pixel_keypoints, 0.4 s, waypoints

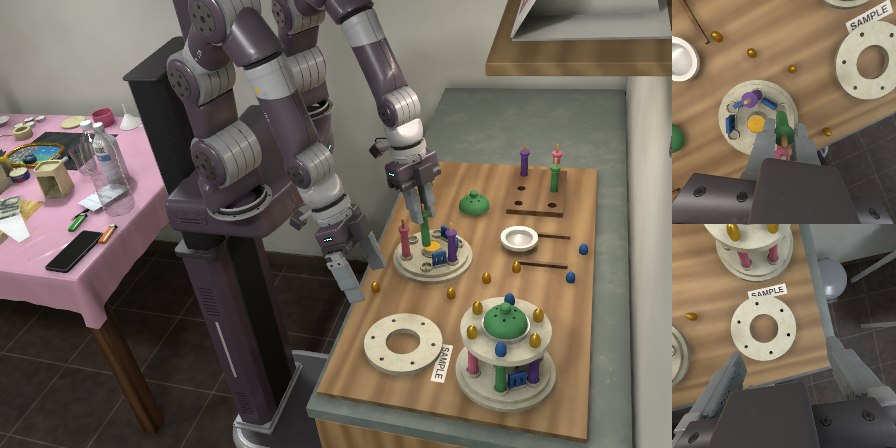R 53 94 1138, 43 85 30, -39 48 -79, 94. L 173 -20 1305, 26 87 42, -83 42 -37, 22. Base. Camera 944, -14 -80 -58

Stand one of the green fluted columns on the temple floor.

R501490500 L573433522578519521591508519 B500499499
